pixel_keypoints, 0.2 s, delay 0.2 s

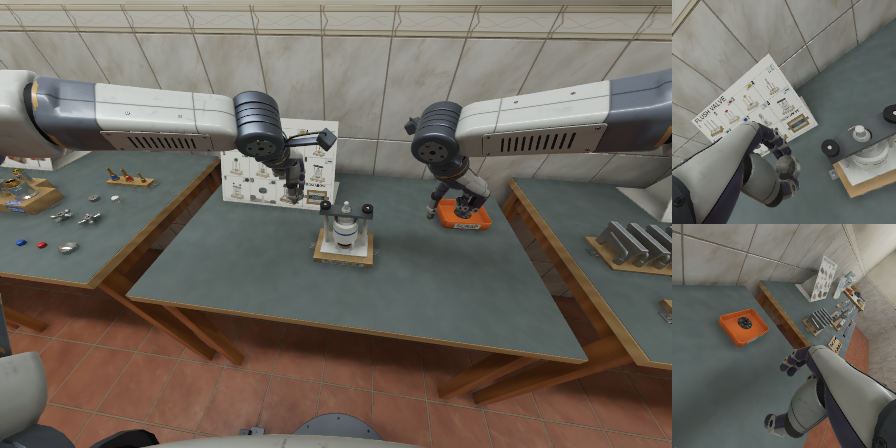R 257 -30 516, 0 71 71, 97 -18 18, 66, tips 15 6 124, 23 87 125, 6 87 125, -10 40 66, -21 39 59. L -96 -79 544, 0 71 70, -5 70 -71, 34, tips 15 -22 124, 23 -70 125, 6 -71 126, -10 -43 56, -22 -42 51. Base. Head 3 45. Camera 542, 0 -71 -70

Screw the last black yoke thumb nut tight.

R655418495616495488643479504t500500500i500500500m500500500r500500500l499501499 L497375482498455494497441476t500492498i499504499m500504500r500500500l501501501 B500500500 E499500
